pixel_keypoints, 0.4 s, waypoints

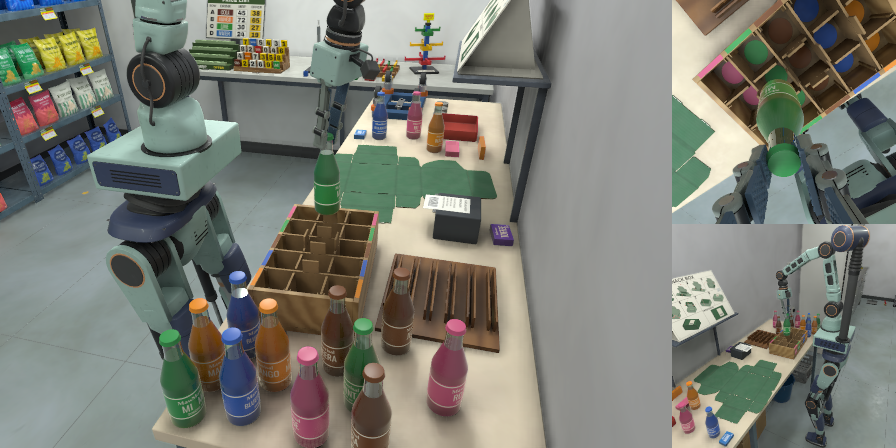R -19 -178 951, -16 78 60, -57 42 -70, 26. Base. Camera 655, 0 -86 -52

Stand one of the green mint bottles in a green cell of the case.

R499338542495412534485421544 B500500500
